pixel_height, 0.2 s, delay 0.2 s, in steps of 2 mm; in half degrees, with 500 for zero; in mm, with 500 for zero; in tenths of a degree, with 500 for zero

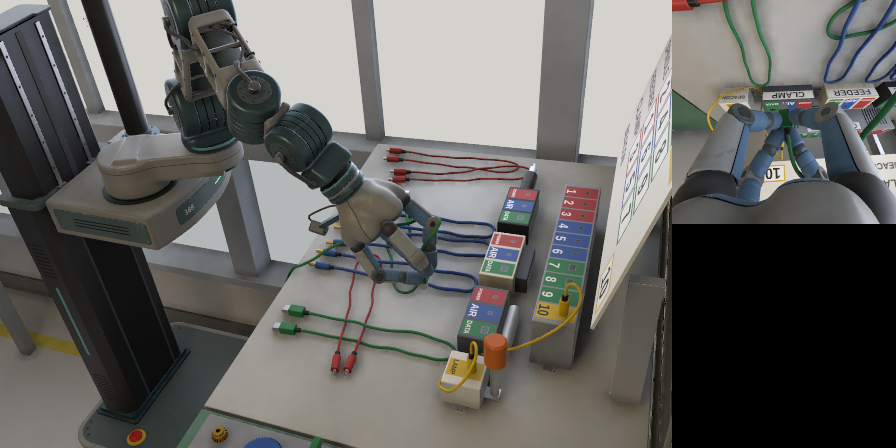R 48 650 763, 58 79 -18, 77 -47 43, 7, tips 0 -16 155, 22 0 158, 0 11 153, -10 0 152. Base. Camera 1634, -7 59 81, 99 12 0

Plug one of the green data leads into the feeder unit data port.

R469251488499500499493t500520488i463500475m500476482r524500482 B500500500
